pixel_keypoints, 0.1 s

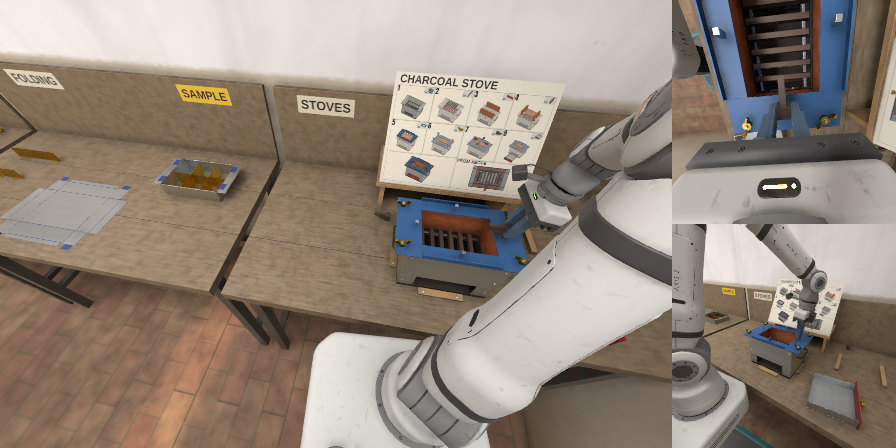R 411 13 601, -17 58 79, 19 -77 61, 19. Base. Camera 674, 0 -62 -78

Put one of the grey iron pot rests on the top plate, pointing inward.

R712457503671512512669502493 B500500500
